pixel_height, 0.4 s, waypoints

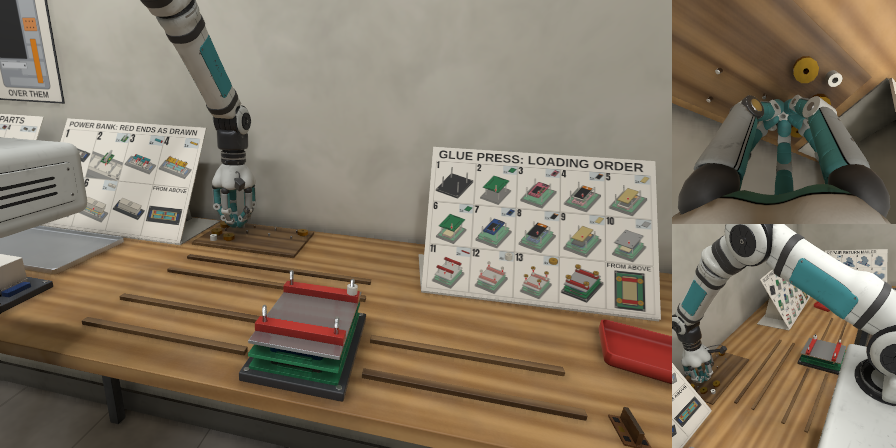R -244 320 942, 0 100 0, -84 0 54, 10, tips 0 -12 147, 11 -4 146, 7 10 146, -8 12 146, -14 -4 146. Base. Camera 361, 1 32 95, 100 -4 0

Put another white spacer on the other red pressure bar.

R235199103500500500490t500511494i486505491m491487491r509487491l515505491 B500500500
